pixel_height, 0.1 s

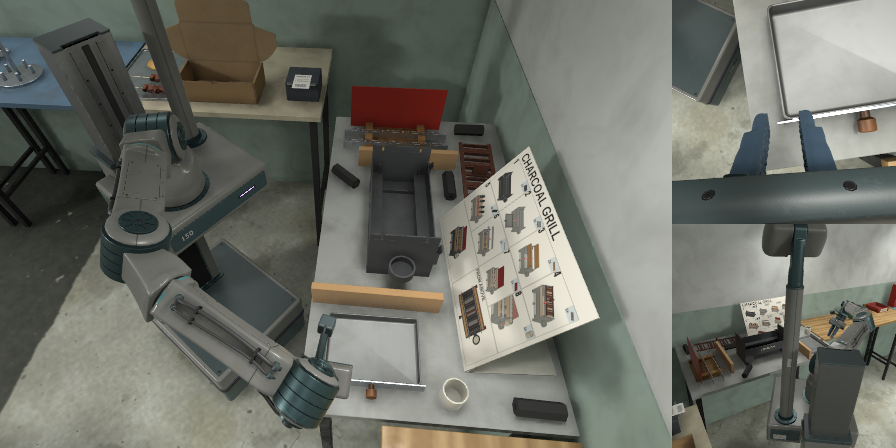R -28 750 271, 6 88 47, 99 2 -16, 24. Base. Camera 857, 0 77 64, 100 0 0

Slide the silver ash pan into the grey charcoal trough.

R322380090500490499500 B500500500
